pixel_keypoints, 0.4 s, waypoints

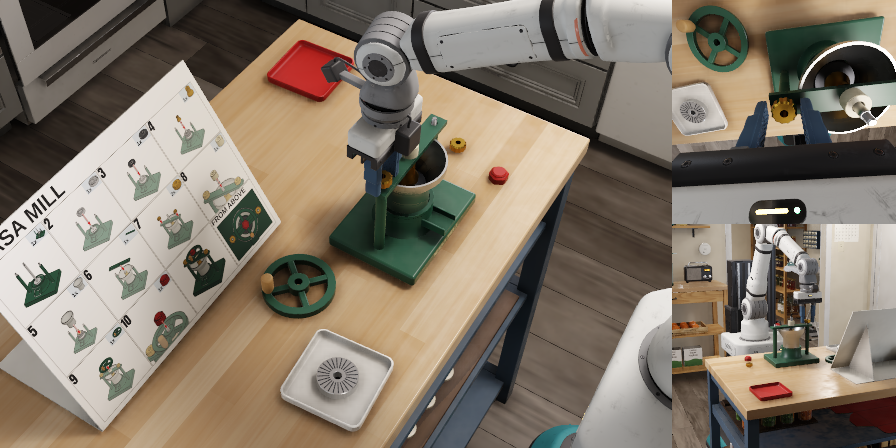R 64 -65 1277, 0 64 77, 57 -63 53, 35. Base. Camera 1116, 0 -64 -77

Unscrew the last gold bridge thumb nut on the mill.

R550332500526432508564424491 B500500500
